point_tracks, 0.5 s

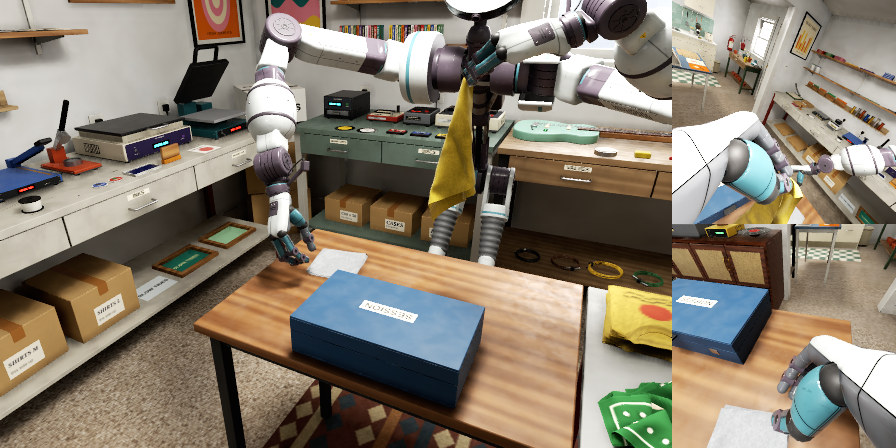R -81 74 1225, 56 74 37, -43 64 -64, 26, tips 21 35 153, 30 81 155, 6 81 154. L 286 -311 933, -48 26 84, 79 -28 54, 0, tips 20 -51 153, 28 -68 155, 6 -66 153. Base. Camera 1456, -2 -91 -42
0: (278.1, 217.3, 1.181)
1: (309.0, 244.9, 1.240)
2: (301.0, 256.5, 1.210)
3: (0.021, 0.035, 0.153)
4: (0.030, 0.081, 0.155)
5: (0.006, 0.081, 0.154)
10: (522.7, 35.9, 0.833)
11: (477.4, 70.8, 0.939)
12: (471.3, 71.7, 0.928)
13: (0.020, -0.051, 0.153)
14: (0.028, -0.068, 0.155)
15: (0.006, -0.066, 0.153)
base: (0.000, 0.000, 0.000)

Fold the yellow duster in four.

0: (278.0, 217.3, 1.181)
1: (309.0, 244.9, 1.240)
2: (301.0, 256.5, 1.211)
4: (0.030, 0.082, 0.154)
5: (0.006, 0.082, 0.154)
10: (513.1, 24.7, 0.847)
11: (468.8, 55.9, 0.954)
12: (462.5, 56.6, 0.944)
13: (0.024, -0.076, 0.142)
14: (0.029, -0.047, 0.147)
15: (0.007, -0.061, 0.150)
